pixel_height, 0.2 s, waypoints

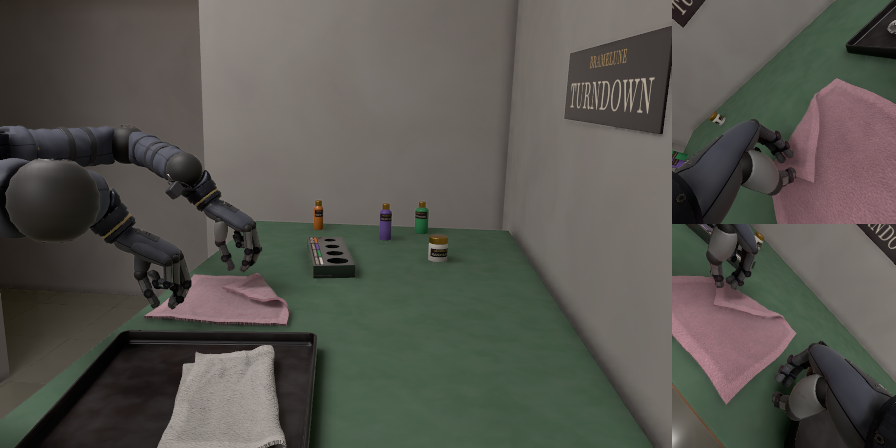R -293 348 975, 4 100 1, 99 -4 16, 13, tips 15 33 124, 23 61 126, 6 61 126, -10 40 66, -22 39 60. L -200 346 1188, 4 100 0, -99 4 13, 13, tips 15 -33 124, 24 -61 126, 7 -61 125, -10 -41 66, -21 -39 60. Base. Camera 404, 0 21 98, 100 -1 0

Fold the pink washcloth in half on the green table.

R165294049500497500499t500500500i500501500m500500500r500500499l501500499 L238267052500501500501t500500500i500500500m500500500r500500500l500500499 B500500500
